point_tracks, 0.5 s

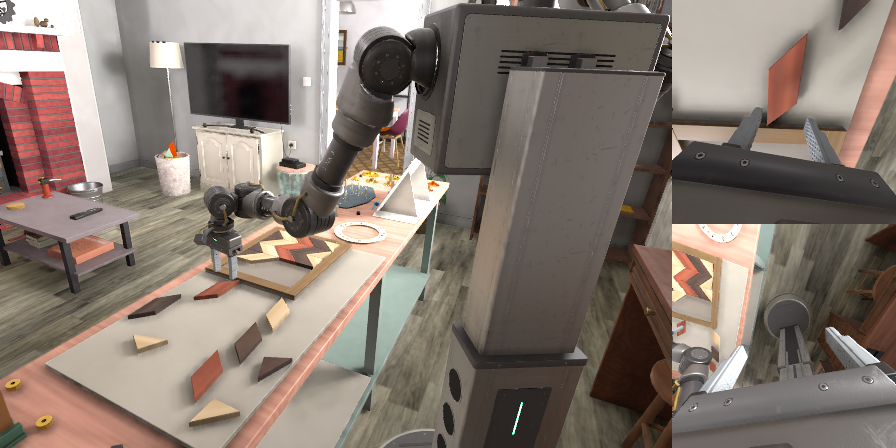R 349 -319 1003, -4 93 38, 100 0 9, 110. L -317 133 1127, -3 92 38, -80 -25 54, 59. Base. Camera 621, 4 -93 -38
0: (480.6, 45.7, 0.958)
1: (447.5, 96.6, 0.997)
2: (496.8, 98.2, 1.009)
10: (220.8, 231.2, 1.081)
11: (215.2, 265.4, 1.148)
12: (233.2, 274.2, 1.105)
base: (0.000, 0.000, 0.000)

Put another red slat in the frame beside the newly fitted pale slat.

0: (480.7, 45.7, 0.958)
1: (447.6, 96.6, 0.997)
2: (496.9, 98.3, 1.009)
10: (212.4, 238.2, 1.052)
11: (205.4, 273.7, 1.114)
12: (226.6, 281.5, 1.080)
